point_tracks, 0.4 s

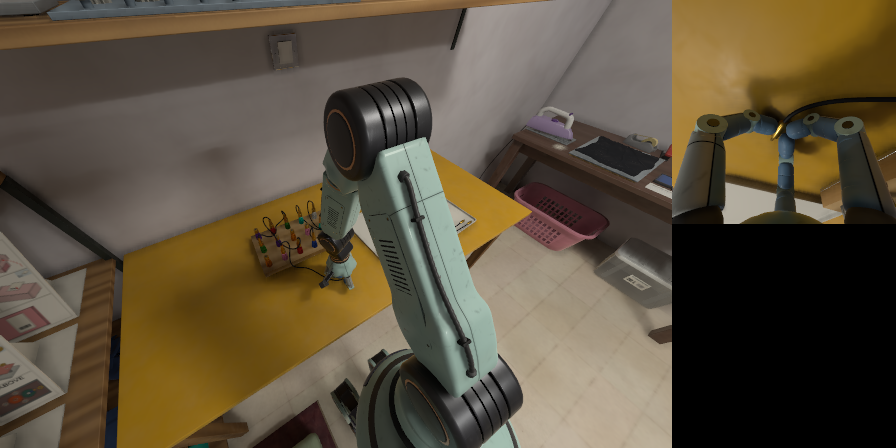R 28 187 783, 11 62 77, -42 -68 61, 9, tips 0 -17 131, 8 7 130, -8 8 129. Base. Head -34 49. Camera 713, 0 -66 -75
0: (339.7, 259.5, 0.690)
1: (344.8, 280.1, 0.774)
2: (341.1, 273.2, 0.792)
3: (0.000, -0.017, 0.131)
4: (0.008, 0.007, 0.130)
5: (-0.008, 0.008, 0.129)
base: (0.000, 0.000, 0.000)
head: (-0.594, 0.852)

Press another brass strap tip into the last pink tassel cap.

0: (340.0, 259.3, 0.688)
1: (345.6, 280.8, 0.770)
2: (340.8, 272.4, 0.792)
3: (0.000, -0.016, 0.132)
4: (0.013, 0.008, 0.132)
5: (-0.014, 0.008, 0.132)
head: (-0.593, 0.851)
